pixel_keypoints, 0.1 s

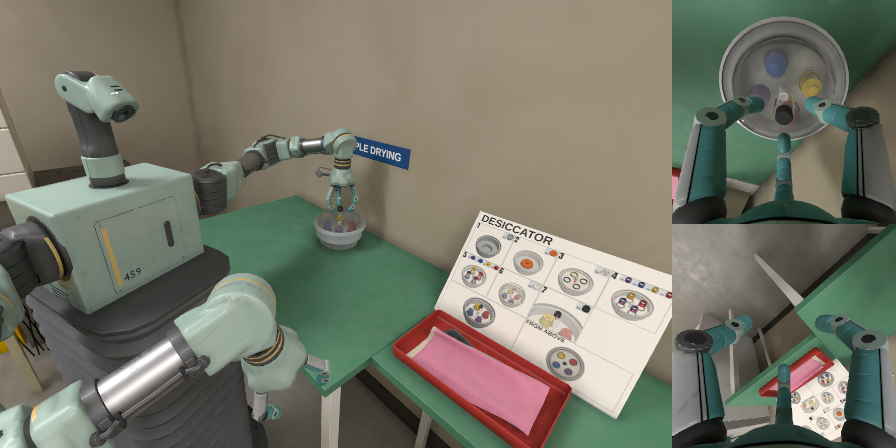R -74 265 550, 16 68 72, 45 -69 56, 80, tips 0 -48 147, 41 24 147, -42 24 147. L 17 -64 1213, -3 90 44, -18 -43 88, 53, tips 0 36 146, 30 -17 146, -30 -17 146. Base. Camera 616, 3 -90 -44

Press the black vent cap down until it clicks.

R434691500438781497471691502t500500500i500500500m500500500 L505423497501461513507479481t500522500i521488500m480488500 B500500500
